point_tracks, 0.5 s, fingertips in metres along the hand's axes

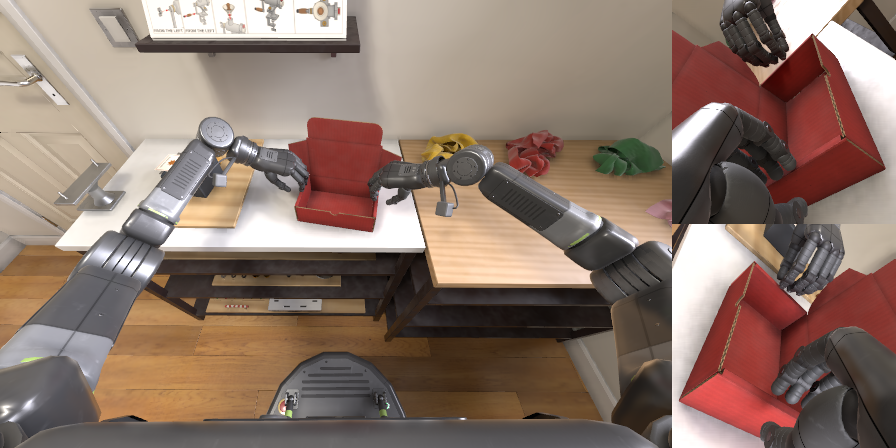R 124 -67 619, -17 38 91, -92 -39 -1, 24, tips 15 28 125, 21 66 125, 4 66 125, -13 67 122, -27 69 109. L -118 -102 652, 25 44 86, -97 11 23, 24, tips 15 -28 124, 21 -67 125, 4 -66 125, -13 -67 122, -28 -69 109. Base. Camera 538, 0 -60 -80
0: (400.8, 171.2, 0.510)
1: (389.2, 200.8, 0.619)
2: (374.1, 194.4, 0.619)
3 thumb: (0.015, 0.028, 0.125)
4 index: (0.021, 0.066, 0.125)
5 middle: (0.004, 0.066, 0.125)
6 ring: (-0.013, 0.067, 0.122)
7 little: (-0.027, 0.069, 0.109)
10: (272.1, 157.2, 0.549)
11: (285.7, 187.7, 0.657)
12: (300.2, 185.4, 0.647)
13 thumb: (0.015, -0.028, 0.124)
14 index: (0.021, -0.067, 0.125)
15 middle: (0.004, -0.066, 0.125)
16 ring: (-0.013, -0.067, 0.122)
17 little: (-0.028, -0.069, 0.109)
base: (0.000, 0.000, 0.000)

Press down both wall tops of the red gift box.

0: (398.9, 180.7, 0.533)
1: (388.1, 207.7, 0.642)
2: (373.5, 201.5, 0.642)
7 little: (-0.027, 0.070, 0.109)
10: (273.3, 161.0, 0.558)
11: (285.9, 190.8, 0.666)
12: (300.2, 188.7, 0.657)
13 thumb: (0.015, -0.027, 0.124)
14 index: (0.021, -0.066, 0.126)
